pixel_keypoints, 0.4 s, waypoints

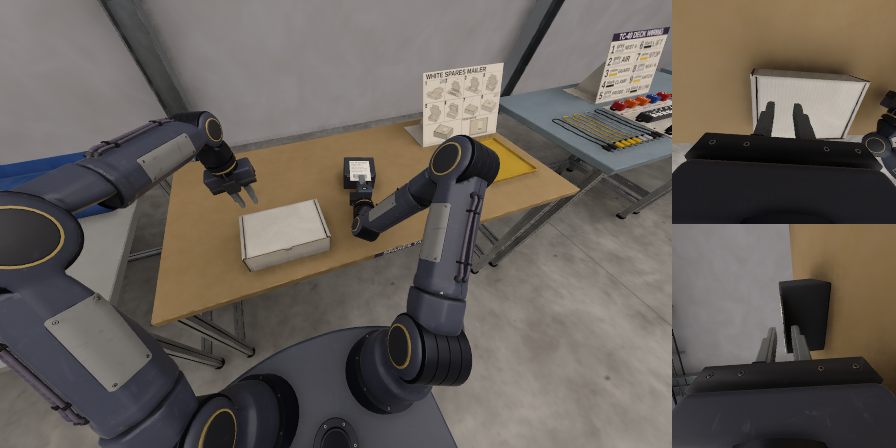R 92 -155 813, 1 -75 66, 0 66 75, 21. L -249 -65 634, 13 55 83, 94 -33 8, 26. Base. Head -18 52. Camera 622, 0 -61 -79

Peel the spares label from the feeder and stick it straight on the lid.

R526466505525429514524436495 L389417500 B500500500
